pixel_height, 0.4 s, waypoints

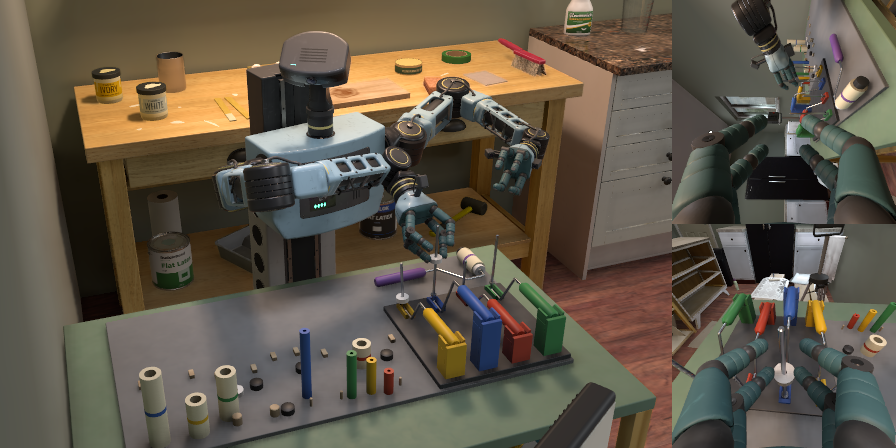R 191 799 1422, 36 46 -81, -91 0 -41, 32, tips 19 -24 131, 19 24 131, -19 18 134, -19 -18 134. L 380 773 1703, -48 1 -88, -1 100 1, 34, tips 18 26 131, 19 -25 130, -19 -25 131, -19 25 131. Base. Camera 950, -1 46 89, 100 1 0

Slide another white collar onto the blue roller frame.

R434272093499500500501i500500500m500490497r500510497 L505176177500500500501t500500500i500500500m500500500r500500500 B500500500
